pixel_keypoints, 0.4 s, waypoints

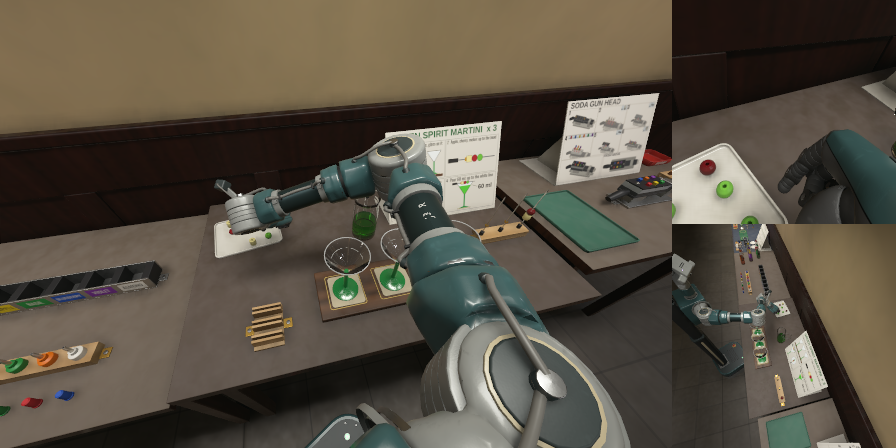R -201 -2 717, -33 44 83, 61 -57 55, 18, tips 15 24 125, 15 70 126, 6 44 74, -10 40 66, -21 39 60. Base. Head -38 46. Camera 1419, 0 -70 -72

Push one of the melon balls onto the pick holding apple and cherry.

R437488586430518579436510571t500500500i500500500m500500500r500500501l501500499 B500500500 E501500
